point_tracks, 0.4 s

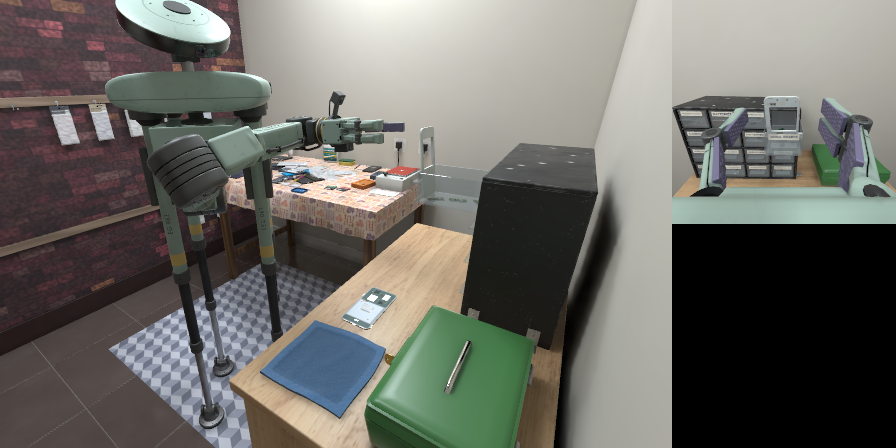R 112 -198 692, 82 14 -56, -57 32 -76, 90. Camera 451, -1 -92 -39
0: (340.9, 129.5, 0.760)
1: (399.3, 125.9, 0.734)
2: (375.6, 131.2, 0.651)

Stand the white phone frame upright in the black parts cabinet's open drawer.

0: (336.4, 126.8, 0.765)
1: (394.2, 123.2, 0.739)
2: (369.9, 128.1, 0.656)
